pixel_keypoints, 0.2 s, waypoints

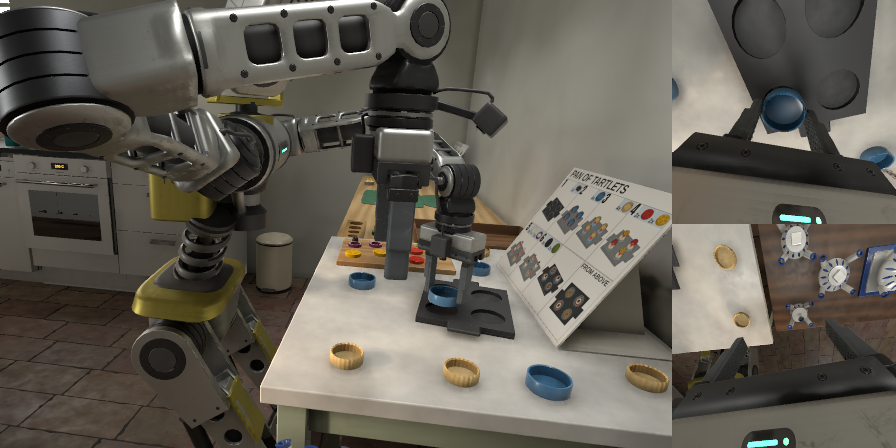R 55 23 444, -5 97 25, -1 25 -97, 110. L 207 126 804, -5 97 25, 70 21 -69, 59. Base. Camera 362, 5 -97 -25

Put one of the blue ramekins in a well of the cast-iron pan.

L614513501623613503590594499 B500500500
